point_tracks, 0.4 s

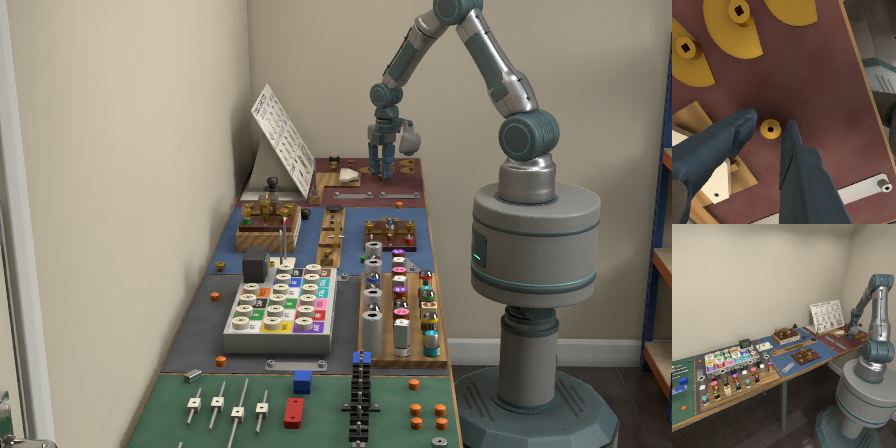R 151 -152 3073, 1 95 32, 68 23 -70, 34. Base. Camera 1626, -1 -95 -32
0: (384.9, 135.0, 3.035)
1: (378.3, 171.6, 3.092)
2: (390.8, 175.1, 3.055)
base: (0.000, 0.000, 0.000)

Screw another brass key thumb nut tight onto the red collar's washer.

0: (384.2, 138.2, 3.040)
1: (378.0, 174.7, 3.096)
2: (389.7, 178.0, 3.061)
